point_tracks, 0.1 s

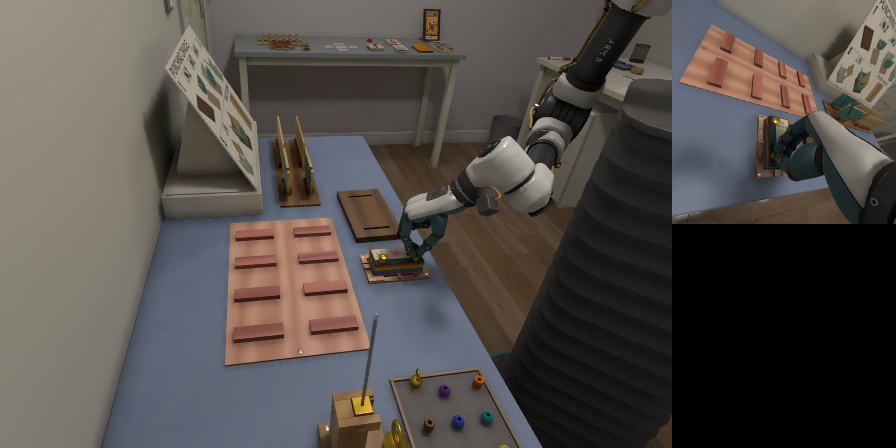R 156 49 805, -6 82 57, -96 -20 19, 0, tips 15 42 122, 23 55 124, 6 51 122, -10 43 56, -22 42 51. Base. Camera 1310, 5 -82 -57
0: (428.3, 194.4, 0.737)
1: (421.8, 249.5, 0.803)
2: (411.4, 247.3, 0.807)
3: (0.015, 0.042, 0.122)
4: (0.023, 0.055, 0.124)
5: (0.006, 0.051, 0.122)
6: (-0.010, 0.043, 0.056)
7: (-0.022, 0.042, 0.051)
base: (0.000, 0.000, 0.000)

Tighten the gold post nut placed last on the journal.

0: (427.1, 197.2, 0.739)
1: (420.1, 253.1, 0.802)
2: (411.3, 248.4, 0.812)
3: (0.016, 0.044, 0.122)
4: (0.023, 0.052, 0.123)
5: (0.006, 0.054, 0.123)
6: (-0.010, 0.043, 0.057)
7: (-0.022, 0.041, 0.052)
